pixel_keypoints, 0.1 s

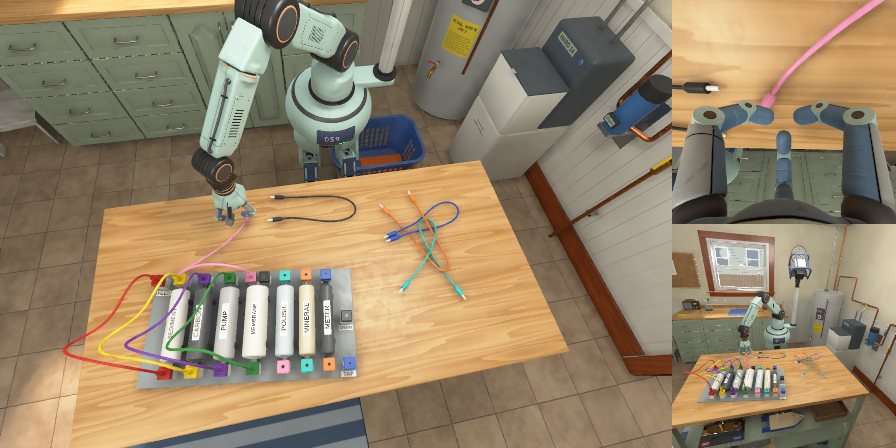R -307 -35 995, -4 43 90, -95 -30 11, 25, tips 0 -21 132, 18 10 133, -18 10 132. Base. Camera 937, 4 -44 -90

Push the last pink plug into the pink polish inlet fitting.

R399458521416491518401483519t500499500i501501500m499501500 B500500500
